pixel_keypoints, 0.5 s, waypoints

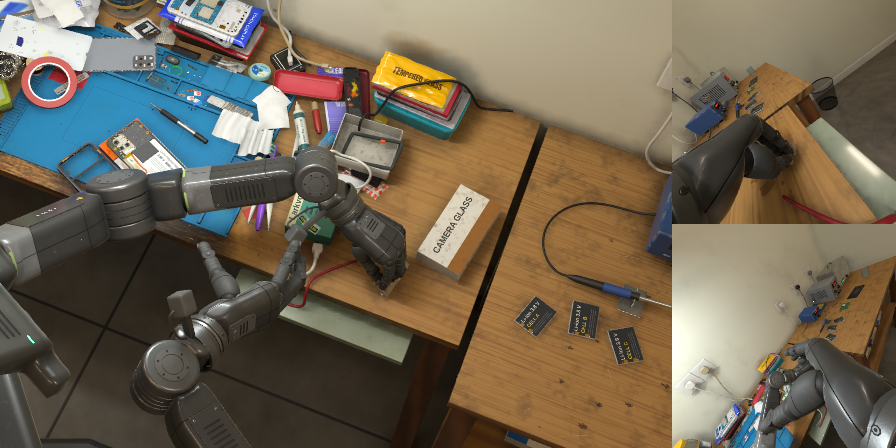R -111 34 1447, -8 -70 71, 99 2 13, 96, tips 15 -12 123, 21 106 124, 4 106 125, -13 107 122, -28 104 102. L 71 89 1831, 10 62 78, -87 -33 37, 0, tips 14 -45 123, 21 -55 126, 4 -50 124, -12 -46 122, -28 -49 109. Camera 1685, 5 -45 -89

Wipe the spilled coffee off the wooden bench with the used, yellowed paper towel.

R417644500369538500458540500 L531517500531581500542587500t503486494i499513495m500503499r500500500l500500500
